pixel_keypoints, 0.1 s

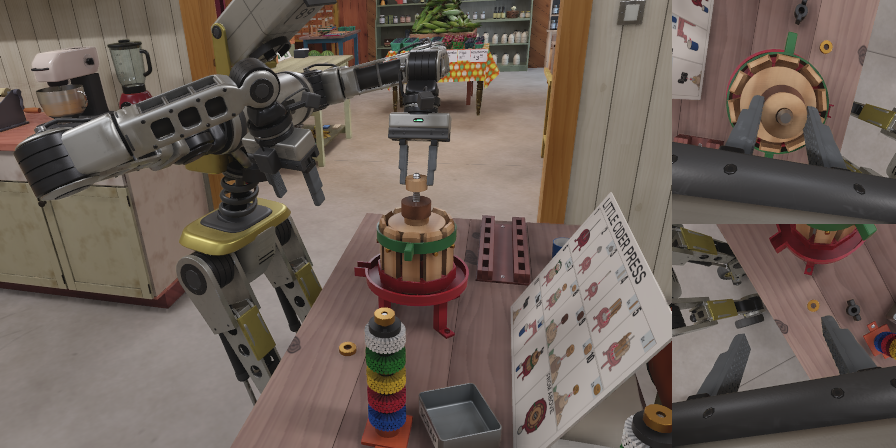R -63 -52 889, 26 72 64, 82 19 -54, 72. L 153 -85 993, -5 100 5, -96 -7 29, 40. Base. Camera 1394, -6 -91 -41

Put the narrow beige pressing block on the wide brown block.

R450407523453484517491498521 L583350508566443507594445509 B500500500
